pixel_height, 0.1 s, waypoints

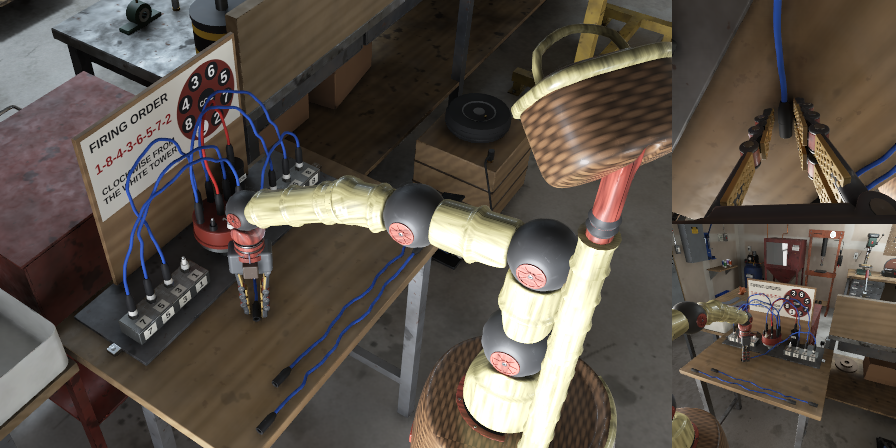R -187 1417 1178, 0 100 -6, 100 0 8, 25. Base. Camera 1440, 0 70 71, 100 0 0

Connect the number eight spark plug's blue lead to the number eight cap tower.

R255304023500501500475 B500500500
